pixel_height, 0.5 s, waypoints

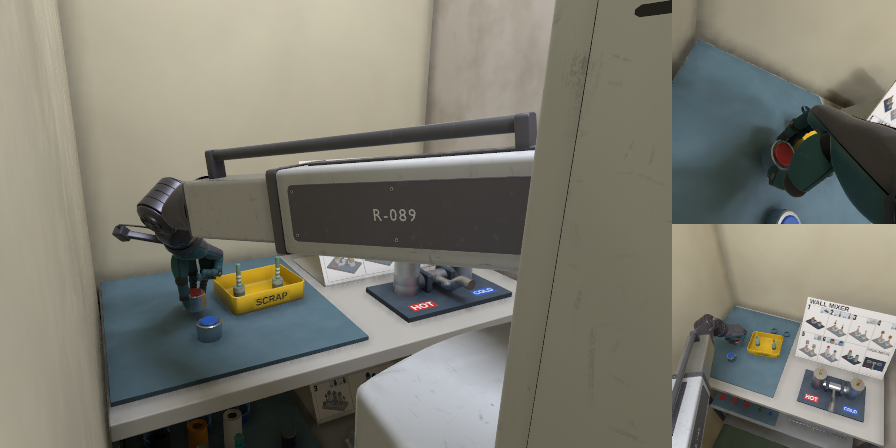R -262 378 804, 0 100 0, 7 0 100, 35, tips 15 22 122, 24 71 123, 6 73 122, -8 30 71, -16 31 62. Base. Camera 433, 1 28 96, 100 -2 0

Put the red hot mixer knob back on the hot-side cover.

R237260116500500500485t501513497i500494499m500494498r500499493l500500496
